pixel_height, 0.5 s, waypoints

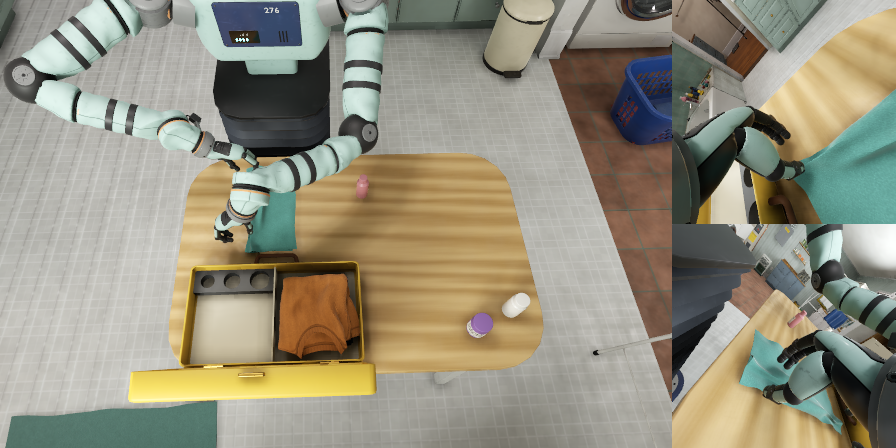R -229 931 642, 24 97 0, 96 -23 -13, 36, tips 12 15 105, 18 64 105, 3 64 105. L -225 930 452, 20 98 0, 96 -20 18, 36, tips 12 -15 104, 18 -63 105, 4 -64 105. Base. Camera 981, 0 89 46, 100 -1 0

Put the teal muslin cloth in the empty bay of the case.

R244164074501511514512t500494500i500505500m500505500 L243223075499489513512t501506500i500494500m500495500 B500500500
